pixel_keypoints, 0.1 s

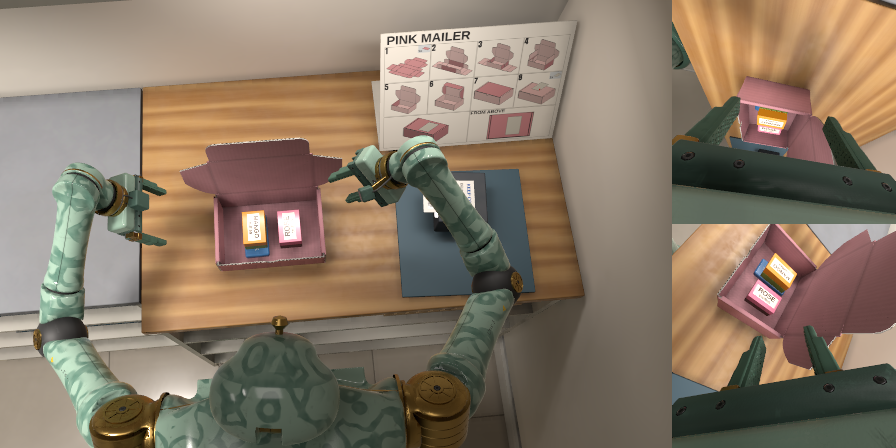R 15 -73 1318, -65 18 74, -61 -70 -38, 47. L -367 -15 1366, 46 24 86, -8 -95 30, 100. Base. Camera 2306, 1 -31 -95

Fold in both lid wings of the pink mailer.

R564401507519443490506398494 L281465501
